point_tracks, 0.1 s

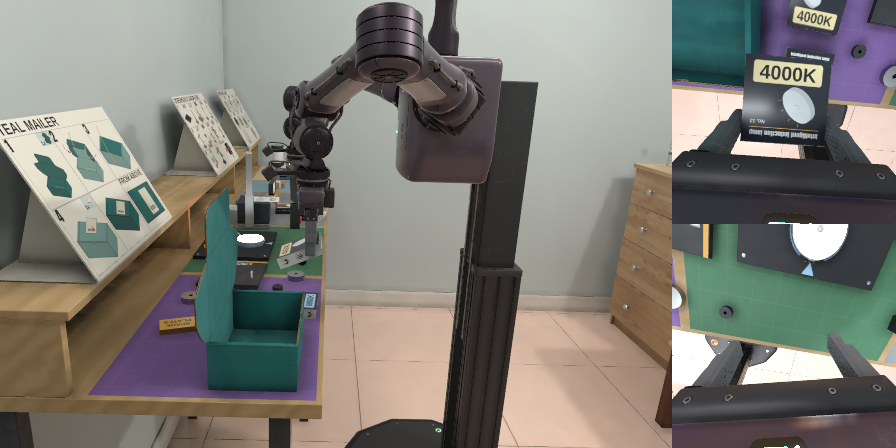R -110 -68 1495, -3 96 28, -29 -27 92, 98. L -51 37 1068, -3 96 28, -2 -28 96, 89. Base. Camera 504, 3 -96 -28
0: (297.1, 158.1, 1.462)
1: (301.4, 204.5, 1.441)
2: (292.3, 195.0, 1.550)
10: (311.3, 183.9, 1.035)
11: (310.8, 233.2, 1.121)
12: (309.5, 249.8, 1.016)
base: (0.000, 0.000, 0.000)

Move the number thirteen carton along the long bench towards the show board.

0: (297.1, 158.1, 1.463)
1: (301.4, 204.4, 1.441)
2: (292.3, 195.0, 1.550)
10: (311.3, 183.7, 1.036)
11: (310.8, 233.2, 1.120)
12: (309.5, 249.4, 1.017)
base: (0.000, -0.005, 0.000)
